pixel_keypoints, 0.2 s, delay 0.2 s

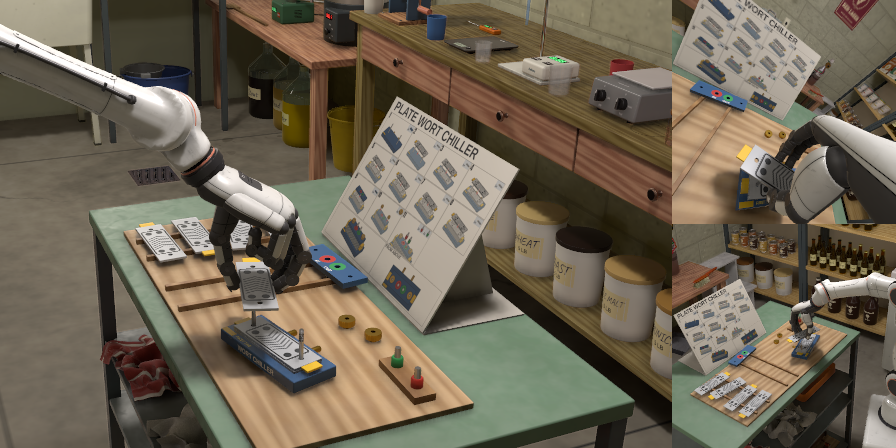R -120 82 1500, -4 92 39, 99 -2 17, 45, tips 22 32 176, 34 98 178, 9 98 178, -15 61 79, -31 59 72. Base. Camera 806, 3 -92 -40

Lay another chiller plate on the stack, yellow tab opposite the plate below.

R431478488414591486446583492t503534490i497483496m499485495r500500500l501500501 B500500500
